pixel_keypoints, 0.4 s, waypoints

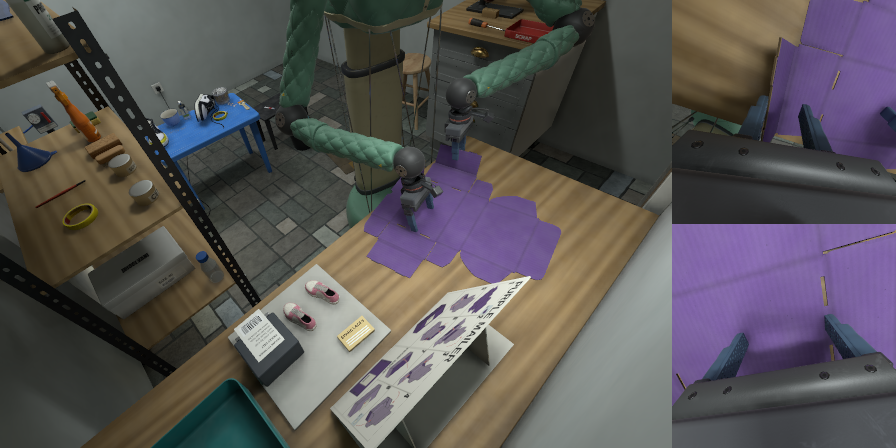R 276 -24 1087, 34 72 61, -59 67 -46, 100. L 421 -245 1166, 21 72 66, -60 63 -50, 41. Base. Camera 860, -13 -64 -76

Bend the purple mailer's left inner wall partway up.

R577445504592472502577505506 L622344500617398503623386498 B500500500
